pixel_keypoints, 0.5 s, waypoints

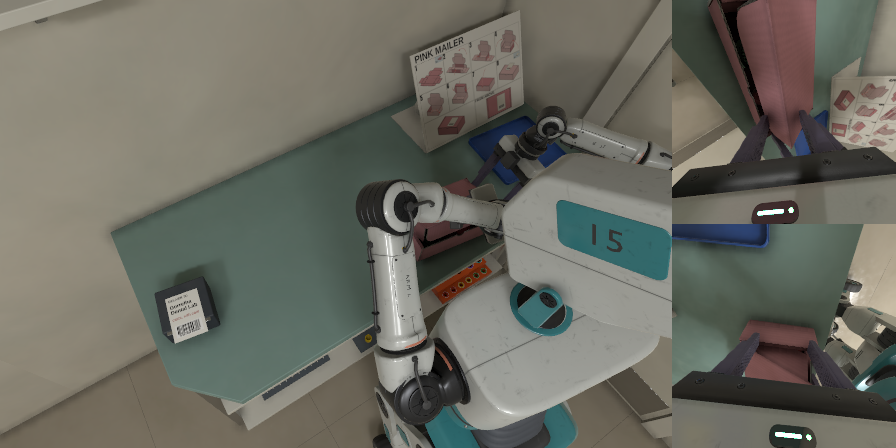R 412 -76 1196, -33 62 71, 41 78 -48, 90. L 362 -37 1130, 10 -10 99, -35 -94 -6, 57. Base. Camera 1902, 0 -53 -85

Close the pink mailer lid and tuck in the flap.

R674415508635438509660485507 L653501504637476504647514503 B500500500
